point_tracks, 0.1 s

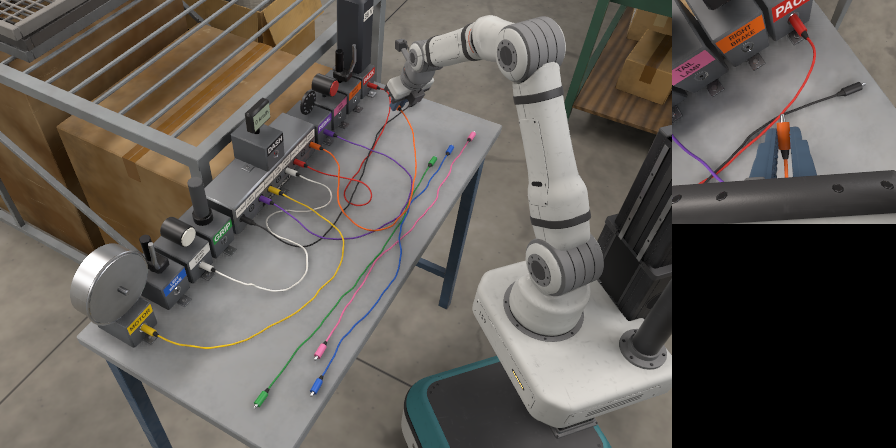R 160 -313 1661, -22 33 92, 86 -39 34, 12. Base. Camera 1956, 0 -67 -75
0: (411.6, 78.7, 1.550)
1: (391.3, 105.4, 1.655)
2: (401.5, 101.4, 1.666)
base: (0.000, 0.000, 0.000)

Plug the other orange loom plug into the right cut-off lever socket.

0: (406.3, 74.8, 1.574)
1: (386.4, 102.1, 1.676)
2: (392.0, 99.0, 1.685)
base: (0.000, 0.000, 0.001)
